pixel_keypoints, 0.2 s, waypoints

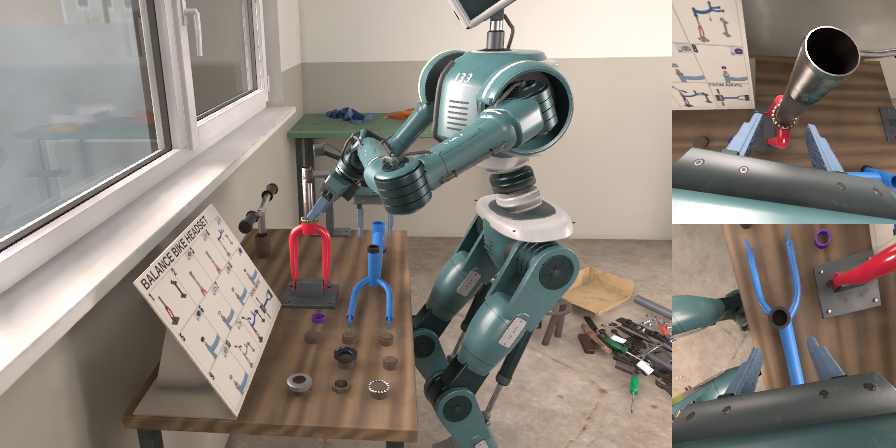R 100 22 1448, 0 100 7, -99 -1 11, 62. L -43 -31 1361, -55 69 47, 33 -33 88, 60. Base. Camera 662, -2 -94 -34

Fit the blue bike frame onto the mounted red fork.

R537460508553528517522527518 L521407478499454481485468482
